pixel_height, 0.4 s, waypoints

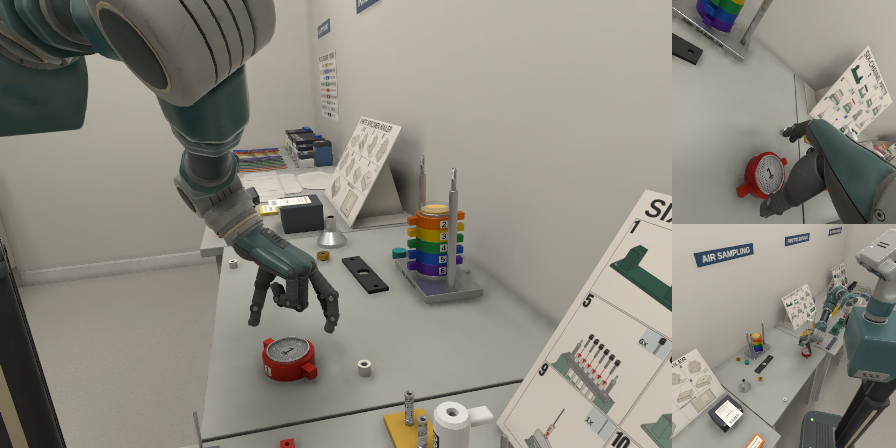R -81 320 554, -2 99 -17, 98 -1 -19, 96, tips 15 -10 124, 24 104 125, 6 104 126, -10 40 66, -21 39 60. Base. Camera 388, -2 31 95, 100 5 0

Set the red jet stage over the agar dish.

R285326061499502501500t500500501i500500501m500500500r500500500l500500500 B500500500
